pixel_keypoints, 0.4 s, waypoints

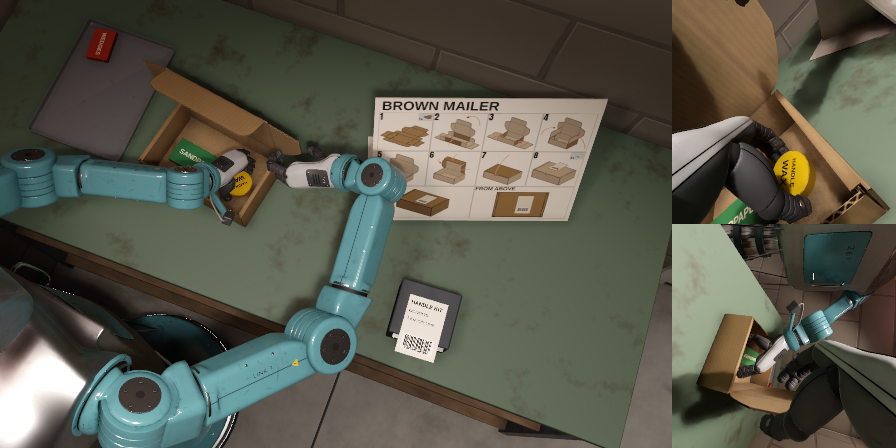R -76 -129 1262, -28 -51 81, -95 28 -15, 46, tips 15 16 124, 21 77 125, 4 77 125. L -208 -89 1419, 0 29 96, -50 83 -25, 55, tips 15 -9 124, 22 -80 126, 4 -78 126. Base. Camera 2173, 0 -29 -96

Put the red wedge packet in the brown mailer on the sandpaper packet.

R475441500477389500442404499t500500500i500500500m500500500 L394404500390462498413410501t500506500i500491500m500488500 B500500500
